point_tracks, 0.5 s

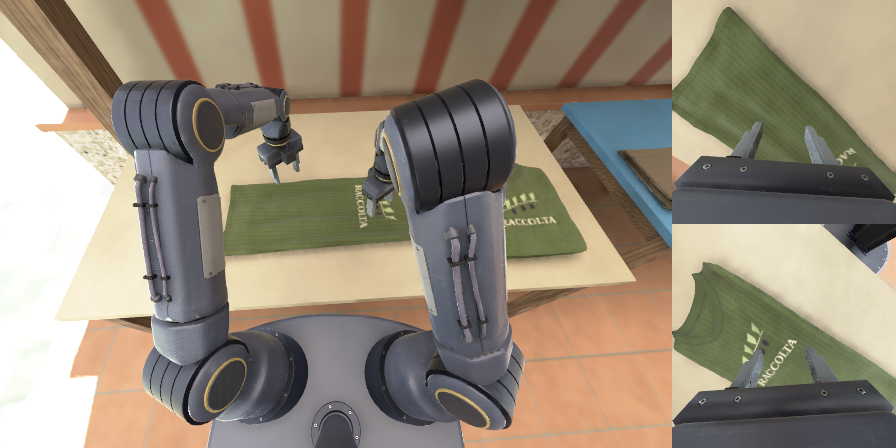R 118 -53 724, 0 52 86, -74 58 -35, 60. L -144 -148 781, 0 52 86, 74 -57 35, 60. Base. Camera 732, 0 -52 -86
0: (386.0, 173.3, 0.622)
1: (388.8, 195.2, 0.738)
2: (368.4, 211.7, 0.710)
10: (278.0, 140.1, 0.678)
11: (296.4, 165.5, 0.795)
12: (274.1, 179.4, 0.767)
base: (0.000, 0.000, 0.000)

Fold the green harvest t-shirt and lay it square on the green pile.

0: (363.2, 181.4, 0.638)
1: (372.2, 205.1, 0.748)
2: (345.8, 214.3, 0.732)
10: (304.3, 140.0, 0.710)
11: (320.7, 167.0, 0.821)
12: (295.8, 174.8, 0.805)
